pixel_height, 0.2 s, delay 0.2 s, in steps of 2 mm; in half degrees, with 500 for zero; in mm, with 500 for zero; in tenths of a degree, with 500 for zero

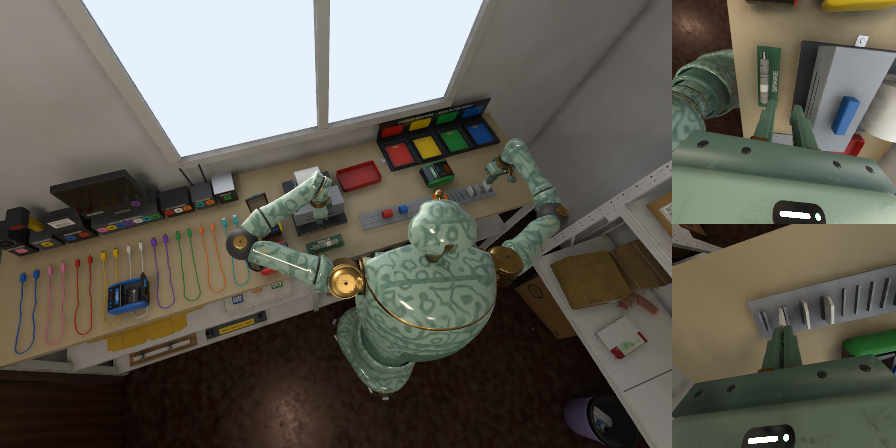R 714 1140 802, -1 100 0, -96 -1 -29, 3. L -30 1046 558, 0 100 -1, -19 1 98, 23. Base. Camera 2043, 3 89 45, 100 -3 0

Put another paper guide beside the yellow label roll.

R498175489500509500497 L318216499500500500500 B500500500
